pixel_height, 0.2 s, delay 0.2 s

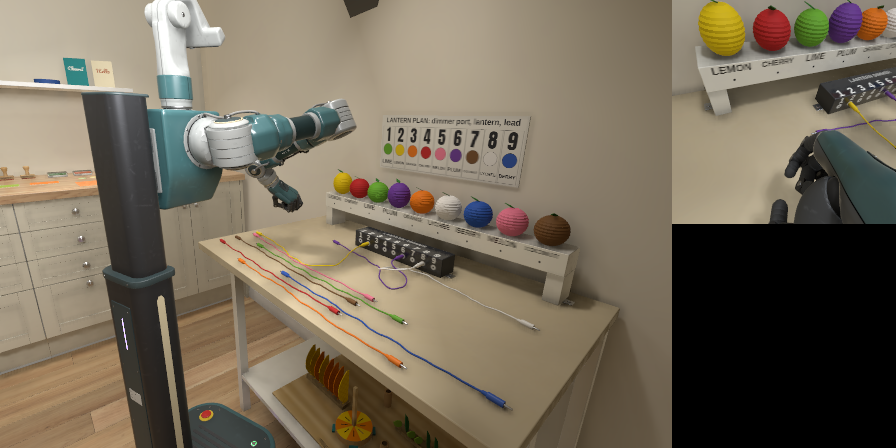R -177 329 1271, -12 88 46, 99 15 -3, 14, tips 17 26 106, 17 67 108, 6 43 74, -10 40 66, -21 39 59. Base. Camera 442, 1 29 96, 100 -2 0

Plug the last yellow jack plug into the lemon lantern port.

R275214090500465498500t500501500i500500500m500500500r500500500l500500500 B500500500
